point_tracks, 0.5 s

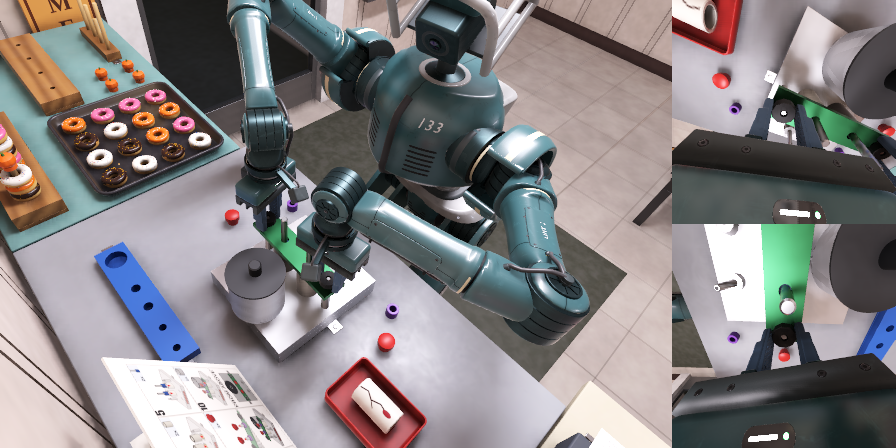R -129 -11 833, -9 64 76, -54 61 -58, 30. L -14 95 756, -9 65 76, -81 -49 33, 30. Base. Camera 771, 8 -64 -76
0: (265.2, 170.9, 0.742)
1: (275.4, 209.2, 0.848)
2: (258.8, 225.1, 0.819)
10: (332.8, 234.7, 0.665)
11: (315.6, 270.5, 0.764)
12: (338.9, 286.0, 0.747)
base: (0.000, 0.000, 0.000)

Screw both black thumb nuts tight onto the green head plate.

0: (265.2, 170.9, 0.742)
1: (277.6, 207.1, 0.852)
2: (256.4, 227.4, 0.815)
10: (332.8, 234.7, 0.665)
11: (312.4, 268.4, 0.766)
12: (342.2, 288.2, 0.745)
